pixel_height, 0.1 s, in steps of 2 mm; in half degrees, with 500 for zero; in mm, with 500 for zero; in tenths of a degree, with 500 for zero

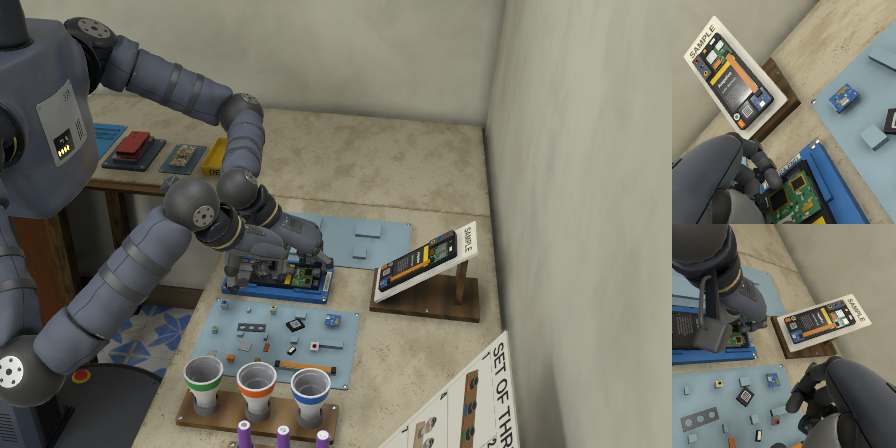R -104 700 881, 0 100 0, 79 0 61, 16, tips 17 25 106, 17 69 107, 6 44 74, -10 40 66, -21 39 59. L -34 824 1069, 10 99 13, -99 8 13, 18, tips 17 -24 106, 17 -69 108, 6 -43 67, -10 -41 60, -21 -40 54. Base. Camera 1644, 2 55 84, 100 -3 0

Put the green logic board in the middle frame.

R256284472500500500501t500500500i500500500m500500500r500500500l500500500 L303275410500500500485t500497499i501504498m500500500r500500500l500501500 B500500500
